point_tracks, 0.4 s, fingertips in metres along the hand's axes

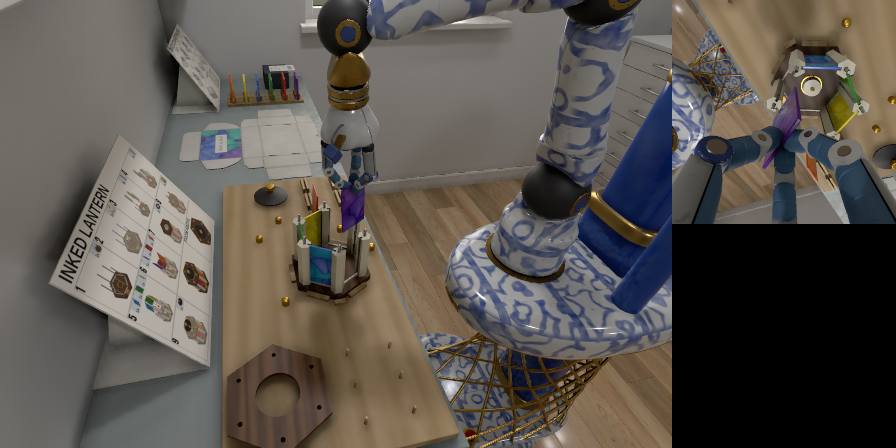R 28 -69 652, 6 74 67, -69 -46 57, 0, tips 0 -10 146, 5 4 145, -6 4 145. Base. Camera 639, 3 -77 -64
0: (348.5, 119.3, 0.572)
1: (355.1, 185.7, 0.647)
2: (346.9, 181.1, 0.658)
3 thumb: (0.000, -0.010, 0.146)
4 index: (0.005, 0.004, 0.145)
5 middle: (-0.006, 0.004, 0.145)
base: (0.000, 0.000, 0.000)

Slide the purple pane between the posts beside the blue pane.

0: (348.2, 131.3, 0.581)
1: (355.6, 196.5, 0.653)
2: (345.4, 190.4, 0.668)
3 thumb: (0.000, 0.006, 0.138)
4 index: (-0.013, -0.007, 0.133)
5 middle: (0.011, -0.006, 0.133)
